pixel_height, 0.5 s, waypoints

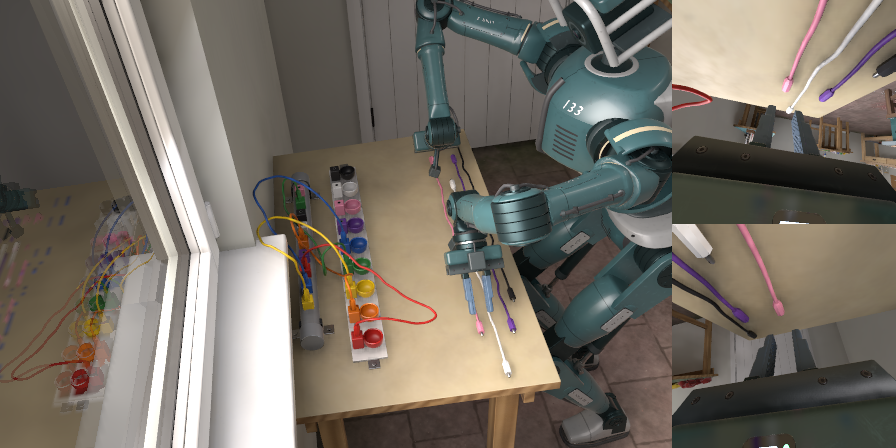R 124 1121 1508, -5 71 70, -100 0 -7, 24. L 166 1121 951, 6 71 -70, 100 0 9, 24. Base. Camera 1182, -8 67 74, 99 11 0

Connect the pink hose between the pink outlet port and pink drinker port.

R432159015 L478321014500500500497 B500500500
